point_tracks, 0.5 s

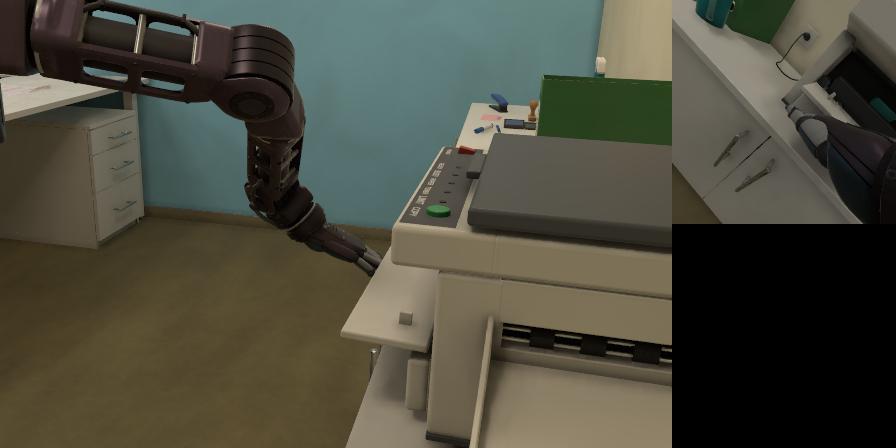R 18 100 1111, 8 93 36, 100 -6 -5, 22, tips 47 87 63, 22 118 84, 4 126 89, -15 121 82, -33 102 74. Camera 483, 2 -95 -32
0: (341.0, 214.8, 1.069)
1: (333.2, 288.3, 1.112)
2: (360.5, 286.7, 1.110)
3: (0.047, 0.087, 0.063)
4: (0.022, 0.118, 0.084)
5: (0.004, 0.126, 0.089)
6: (-0.015, 0.121, 0.082)
7: (-0.033, 0.102, 0.074)

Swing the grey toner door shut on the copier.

0: (342.8, 184.9, 1.053)
1: (338.4, 260.9, 1.097)
2: (365.9, 258.0, 1.094)
3: (0.046, 0.087, 0.063)
4: (0.023, 0.121, 0.081)
5: (0.004, 0.129, 0.086)
7: (-0.033, 0.103, 0.072)
